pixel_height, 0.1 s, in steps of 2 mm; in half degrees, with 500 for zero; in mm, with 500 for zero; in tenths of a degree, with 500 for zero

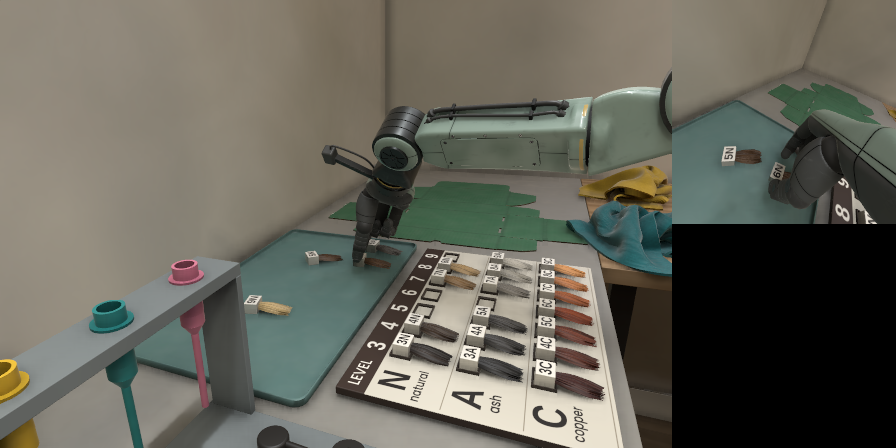R 36 310 789, -29 95 8, 26 0 97, 22, tips 19 27 148, 20 85 150, 8 52 90, -13 48 79. Base. Camera 1149, -1 32 95, 100 3 0

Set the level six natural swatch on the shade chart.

R360251414500500500498t500502500i500497500m500500499r500500500 B500500500
